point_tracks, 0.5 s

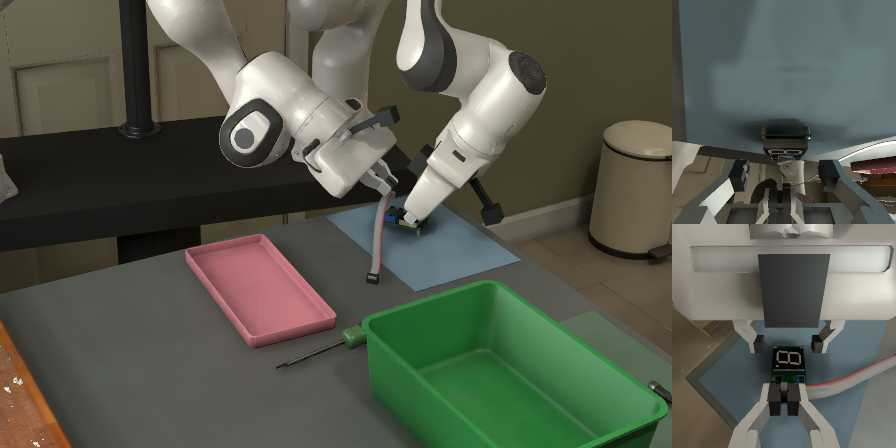R 79 -63 1679, 74 67 -3, -41 42 -81, 5. L 132 -30 1663, -48 65 58, -41 42 -81, 60. Camera 799, 3 -88 -47
0: (328.3, 131.3, 1.682)
1: (388.3, 179.6, 1.689)
2: (382.3, 186.0, 1.668)
10: (463.4, 149.9, 1.593)
11: (411.3, 214.4, 1.630)
12: (429.3, 193.6, 1.695)

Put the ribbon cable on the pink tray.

0: (311.2, 91.1, 1.625)
1: (372.0, 142.7, 1.633)
2: (367.1, 147.5, 1.616)
10: (532.9, 102.0, 1.567)
11: (476.3, 171.1, 1.596)
12: (495.8, 146.9, 1.677)
